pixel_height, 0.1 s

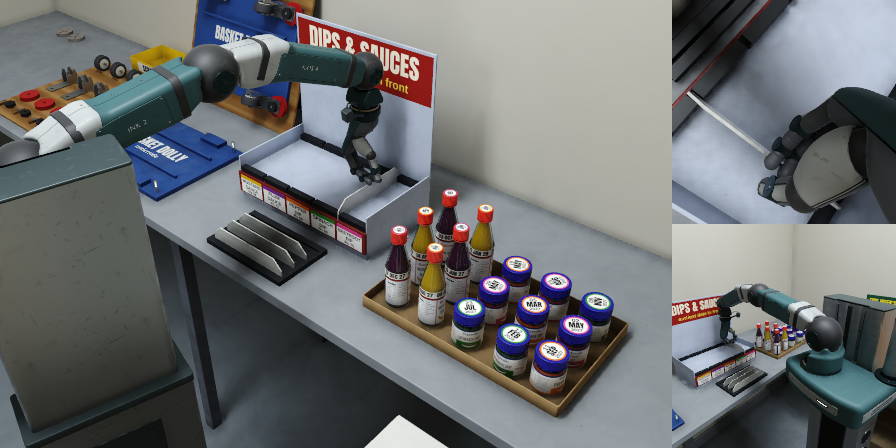R 56 838 1334, 43 80 -42, -56 60 57, 5, tips 15 32 125, 22 52 122, 6 52 121. Base. Camera 963, -2 58 81, 100 3 0

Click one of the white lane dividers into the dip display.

R372184111500500501512t500500500i502513505m500513506
